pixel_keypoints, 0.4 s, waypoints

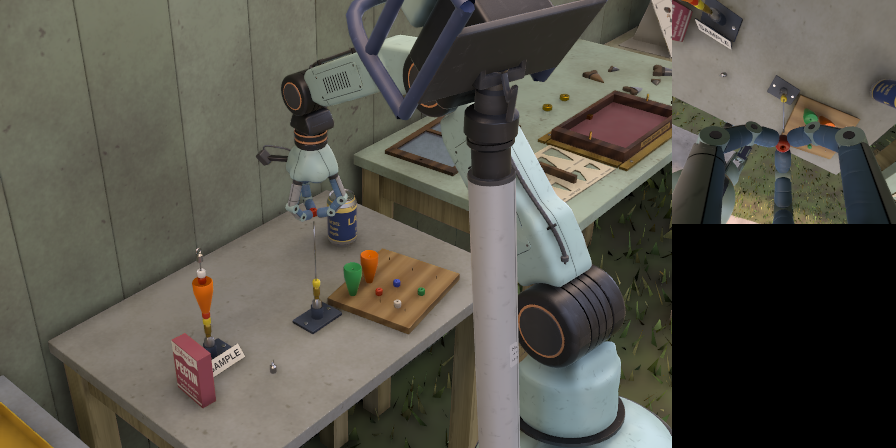R -41 -16 1711, 2 85 52, 65 -41 64, 12, tips 0 -15 132, 12 6 133, -13 6 132. Base. Camera 1119, -2 -85 -52

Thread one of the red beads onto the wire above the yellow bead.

R476430514474517515481511511t500502499i497498498m503498499
